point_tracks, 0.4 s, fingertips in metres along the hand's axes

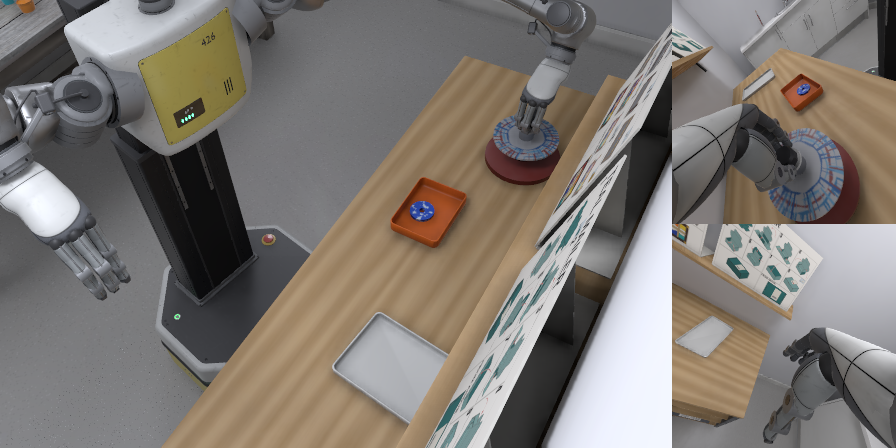R -329 40 879, 7 62 78, 73 51 -46, 104, tips 9 -10 133, 25 112 135, 7 113 135, -11 113 131. L 444 -238 1503, 7 62 78, 58 -66 48, 26, tips 15 -31 133, 26 -72 135, 7 -74 135, -11 -69 132. Base. Camera 1187, -7 -62 -78
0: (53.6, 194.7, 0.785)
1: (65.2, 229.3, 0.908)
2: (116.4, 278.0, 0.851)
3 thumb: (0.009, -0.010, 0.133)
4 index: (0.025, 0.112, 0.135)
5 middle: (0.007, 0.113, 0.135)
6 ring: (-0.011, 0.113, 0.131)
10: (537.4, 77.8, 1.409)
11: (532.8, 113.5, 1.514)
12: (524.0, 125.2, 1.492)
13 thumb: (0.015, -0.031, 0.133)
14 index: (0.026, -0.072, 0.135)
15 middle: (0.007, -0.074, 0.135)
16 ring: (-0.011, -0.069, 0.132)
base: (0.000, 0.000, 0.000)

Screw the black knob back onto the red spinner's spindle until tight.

0: (53.3, 195.3, 0.785)
1: (64.9, 229.6, 0.908)
2: (116.2, 278.4, 0.851)
10: (538.9, 78.7, 1.407)
11: (533.9, 117.0, 1.506)
12: (524.7, 123.1, 1.496)
13 thumb: (0.017, -0.055, 0.126)
14 index: (0.024, -0.058, 0.131)
15 middle: (0.007, -0.064, 0.132)
16 ring: (-0.012, -0.070, 0.132)
base: (0.000, 0.000, 0.001)
